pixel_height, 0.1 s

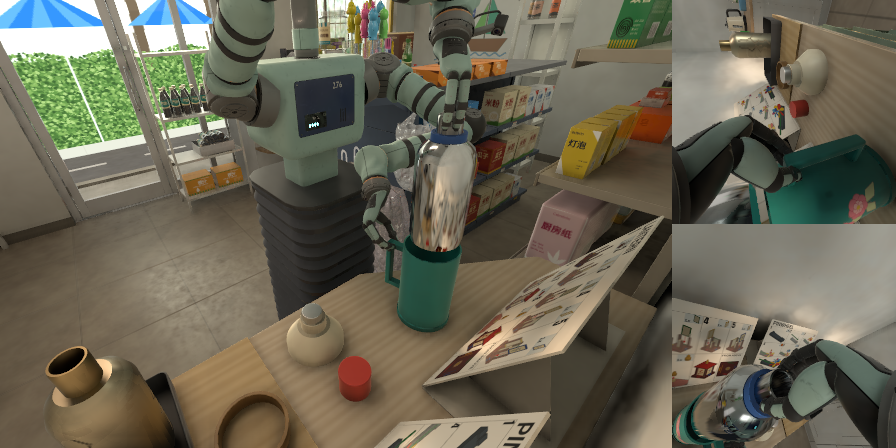R 176 124 502, 0 100 0, -23 0 -97, 33, tips 14 15 105, 20 60 105, 4 60 105. L 105 400 558, 55 71 -44, 62 0 78, 12, tips 12 -25 104, 17 -49 105, 3 -50 105. Base. Camera 559, -2 53 85, 100 4 0

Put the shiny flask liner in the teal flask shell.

R450118436500500500485t503531490i498480494m500488496 L390243158500500500488t506462480i499530481m501512494
